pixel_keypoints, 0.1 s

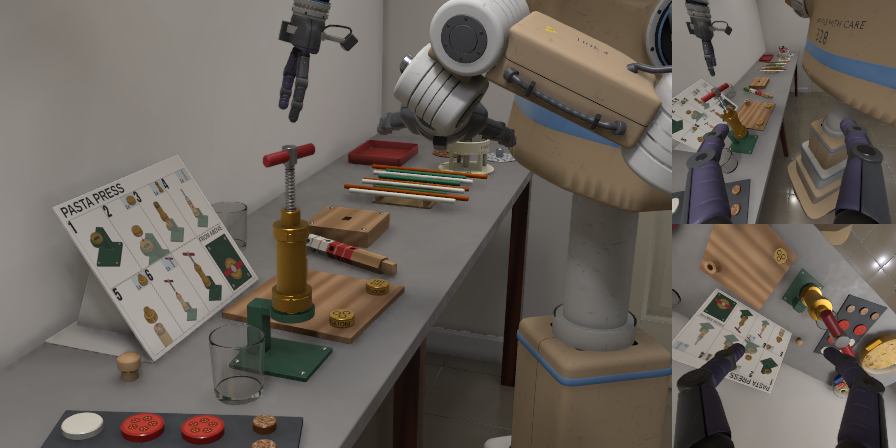R -77 -193 1447, -23 94 25, 20 30 -93, 93, tips 0 -54 146, 0 55 147. L 131 -108 1046, 14 7 99, 98 11 -15, 126, tips 0 75 146, 0 -74 147. Base. Camera 1583, 0 -95 -31

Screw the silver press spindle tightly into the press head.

R473208499447307496458323499t500500500i500499500 L606334500669372500547355500 B500500500
